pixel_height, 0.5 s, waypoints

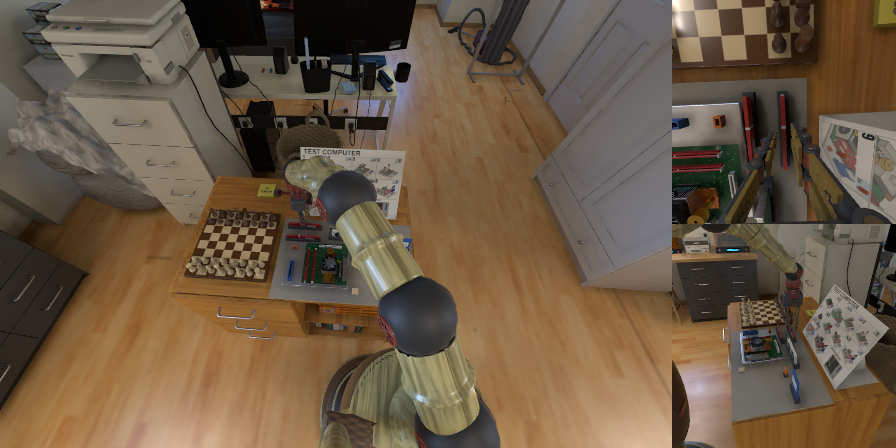R -131 896 606, 0 100 0, 7 0 100, 23. Camera 964, 0 84 55, 100 0 0

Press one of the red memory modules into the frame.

R303222047500499501500
